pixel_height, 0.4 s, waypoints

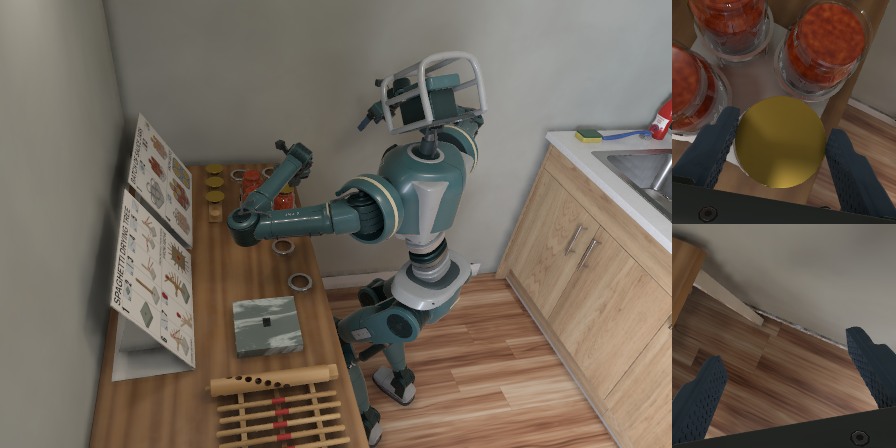R 212 848 1682, -40 85 33, 66 2 75, 88. L -76 943 1377, -23 85 48, 90 -1 45, 64. Base. Camera 1082, 6 62 78, 99 -10 0

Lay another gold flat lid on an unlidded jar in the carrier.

R368123234 L283183139499499500514 B500500500
